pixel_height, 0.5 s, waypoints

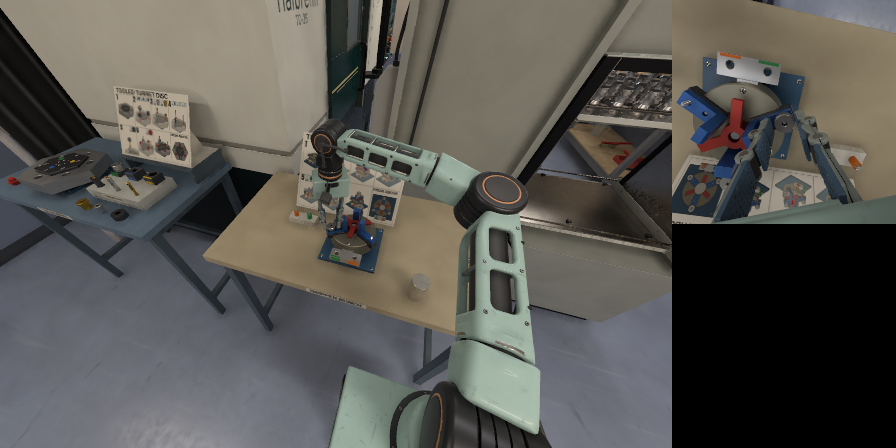R -16 519 499, 0 100 0, -99 0 -15, 32. Base. Head 17 47. Camera 659, 0 73 69, 100 0 0

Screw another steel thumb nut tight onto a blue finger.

R330222136500440500500 B500500500
